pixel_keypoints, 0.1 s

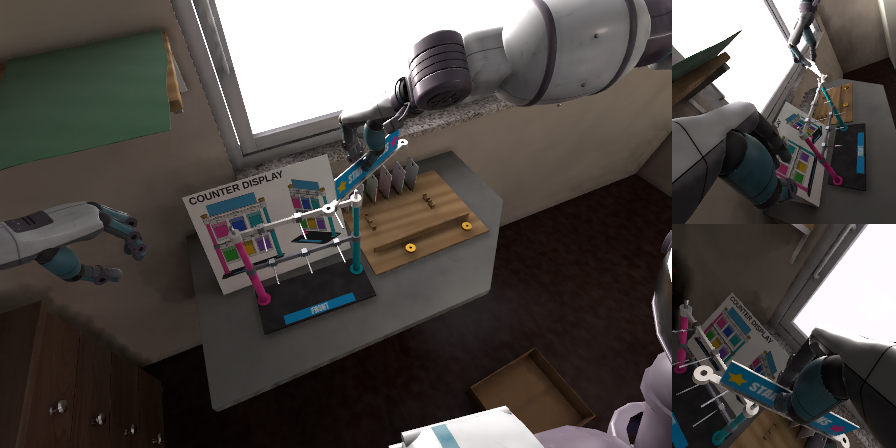R 54 -131 700, 2 62 79, -72 -54 44, 0, tips 22 48 153, 31 64 155, 6 67 154. L -352 61 553, 15 49 86, -53 78 -34, 24, tips 21 -35 153, 30 -80 155, 6 -80 155. Base. Camera 865, -5 -64 -77

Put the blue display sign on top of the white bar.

R498336467502417471497409473t503522491i499485494m500493497 L223502499275573498298536501t500500500i500500500m500500500 B500500500
